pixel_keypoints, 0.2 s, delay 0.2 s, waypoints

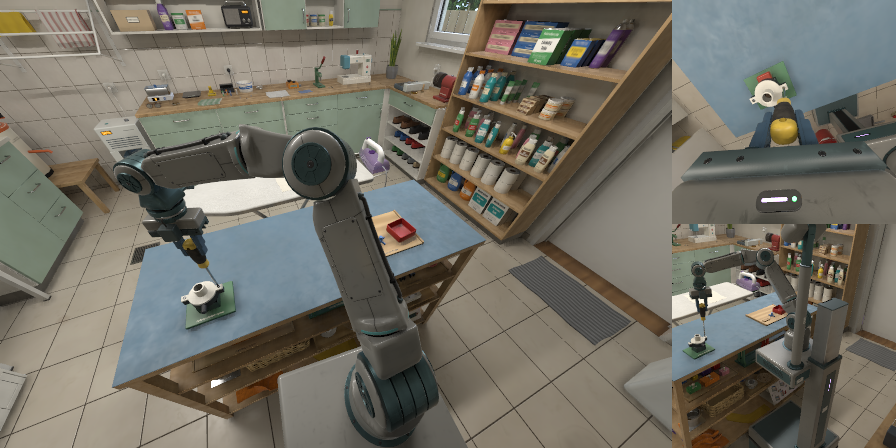R -365 67 578, 0 74 67, 100 -5 6, 31. Base. Head -18 44. Camera 707, 0 -72 -70

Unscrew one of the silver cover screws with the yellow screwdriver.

R335483492355530516361543474 B500500500
